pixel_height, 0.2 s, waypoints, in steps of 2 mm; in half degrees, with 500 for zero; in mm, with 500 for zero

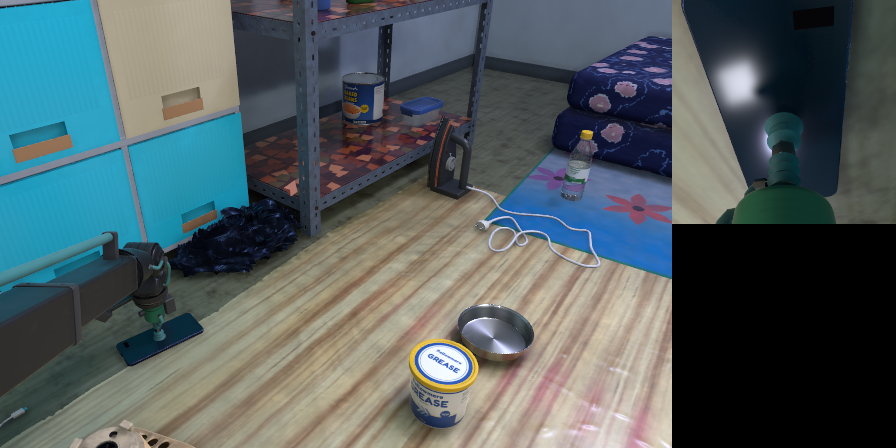R -364 758 824, 0 100 0, -73 0 68, 0. Camera 766, 0 51 86, 100 0 0

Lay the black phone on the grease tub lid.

R158330012500500500500
